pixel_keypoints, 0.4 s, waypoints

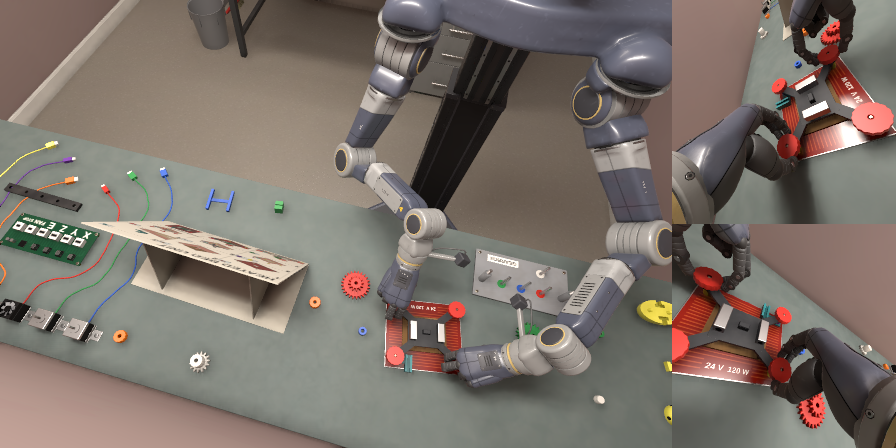R 151 193 894, -3 47 88, -40 81 -44, 35, tips 15 22 124, 24 72 125, 7 72 125, -10 42 56, -22 42 51. L 287 319 832, -3 47 88, 99 -8 8, 35, tips 16 -21 124, 24 -71 125, 7 -71 125, -10 -42 56, -22 -42 51. Base. Camera 921, 3 -47 -88

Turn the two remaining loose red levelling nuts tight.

R569592499566609492553622507t502517496i499491498m500491497r500500500l500500500 L644694498632713491615699506t500483496i499510498m500507498r500500500l500500500 B500500500
